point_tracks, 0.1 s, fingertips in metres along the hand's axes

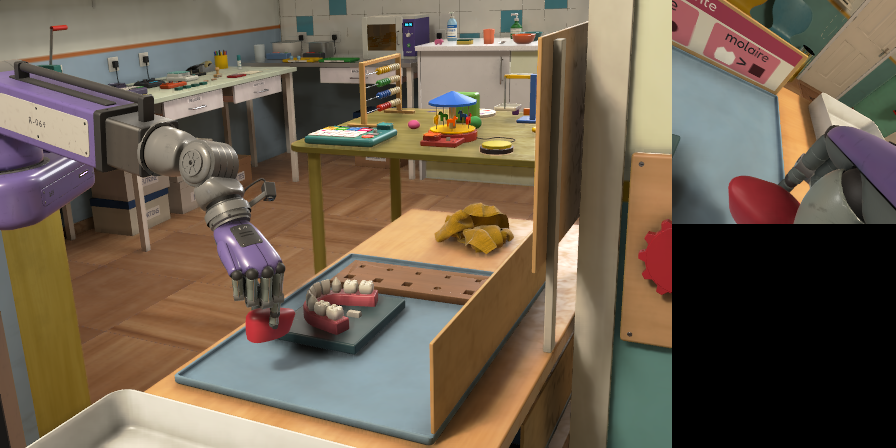R -98 127 1095, 5 96 29, 56 22 -80, 14, tips 14 21 122, 15 68 123, 7 32 72, -8 28 65, -16 31 57. Base. Camera 539, -5 -95 -30
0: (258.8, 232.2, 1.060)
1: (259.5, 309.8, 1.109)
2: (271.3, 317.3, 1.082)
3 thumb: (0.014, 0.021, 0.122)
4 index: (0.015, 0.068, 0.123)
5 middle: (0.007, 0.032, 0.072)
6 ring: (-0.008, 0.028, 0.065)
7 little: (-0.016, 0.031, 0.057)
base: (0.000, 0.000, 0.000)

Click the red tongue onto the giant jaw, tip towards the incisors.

0: (265.3, 223.1, 1.067)
1: (267.7, 302.1, 1.110)
2: (276.7, 305.7, 1.096)
3 thumb: (0.019, 0.061, 0.104)
4 index: (0.022, 0.027, 0.105)
5 middle: (0.007, 0.032, 0.071)
